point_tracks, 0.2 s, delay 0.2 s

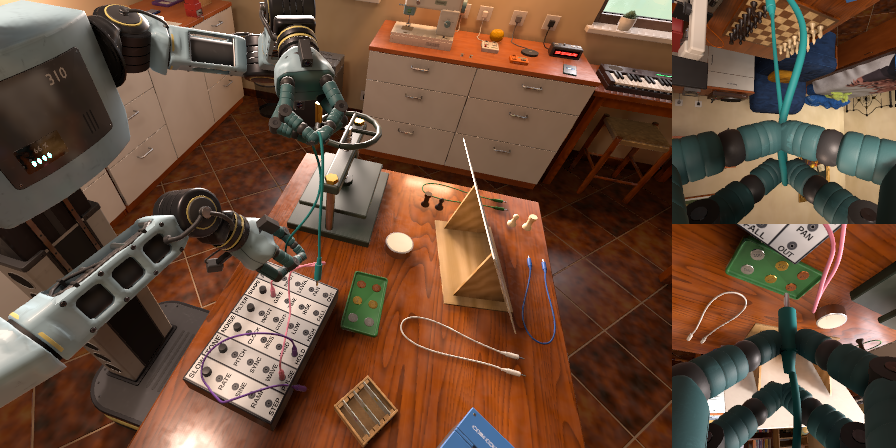R -81 64 635, 55 36 76, -34 -73 59, 4, tips 18 -7 130, 19 13 130, -19 3 130, -19 -6 130. L -27 -113 471, 19 96 -21, 97 -15 21, 0, tips 19 4 110, 19 -7 110, -19 -7 129, -19 7 129. Base. Camera 1520, 5 -69 -72
0: (242.4, 236.5, 0.544)
1: (292.9, 263.0, 0.628)
2: (289.5, 252.7, 0.642)
3: (0.018, -0.007, 0.130)
4: (0.019, 0.013, 0.130)
5: (-0.019, 0.003, 0.130)
6: (-0.019, -0.006, 0.130)
10: (300.4, 65.1, 0.496)
11: (322.5, 140.1, 0.473)
12: (308.2, 141.5, 0.469)
13: (0.019, 0.004, 0.110)
14: (0.019, -0.007, 0.110)
15: (-0.019, -0.007, 0.129)
16: (-0.019, 0.007, 0.129)
base: (0.000, 0.000, 0.000)

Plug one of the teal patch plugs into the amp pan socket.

0: (275.7, 230.3, 0.623)
1: (317.3, 251.8, 0.709)
2: (313.6, 244.8, 0.721)
3: (0.018, 0.016, 0.117)
4: (0.019, -0.026, 0.100)
5: (-0.019, -0.032, 0.100)
6: (-0.019, 0.031, 0.101)
10: (301.3, 76.4, 0.559)
11: (320.5, 143.2, 0.537)
12: (307.9, 144.5, 0.533)
13: (0.019, -0.011, 0.097)
14: (0.019, 0.015, 0.087)
15: (-0.019, -0.003, 0.128)
16: (-0.019, 0.003, 0.128)
